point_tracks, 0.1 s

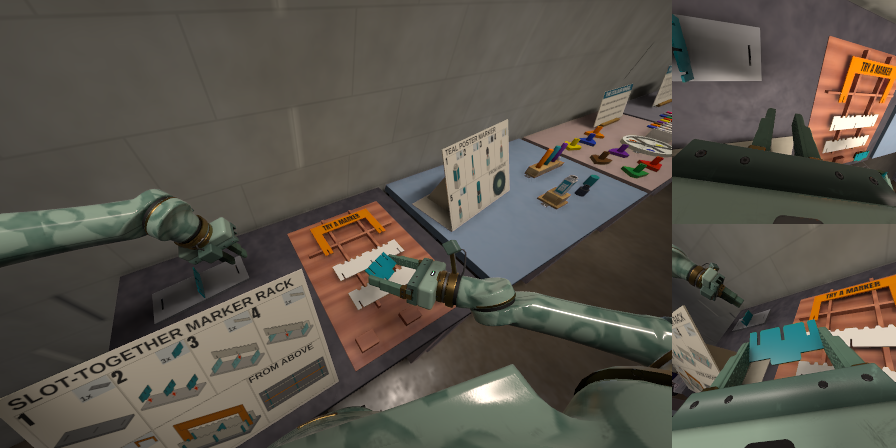R 113 106 523, -80 -15 57, 59 -35 73, 91. L -254 82 572, 26 47 84, 88 -48 0, 24. Base. Camera 628, 0 -69 -73
0: (438.2, 284.3, 0.454)
1: (372.2, 281.2, 0.483)
2: (392.8, 257.3, 0.563)
10: (199.2, 235.3, 0.471)
11: (243.2, 251.0, 0.572)
12: (228.0, 259.4, 0.572)
base: (0.000, 0.000, 0.000)

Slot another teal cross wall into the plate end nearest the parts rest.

0: (423.7, 274.2, 0.471)
1: (361.3, 272.0, 0.481)
2: (376.2, 250.5, 0.564)
10: (211.8, 226.8, 0.463)
11: (259.3, 245.1, 0.553)
12: (244.9, 254.1, 0.558)
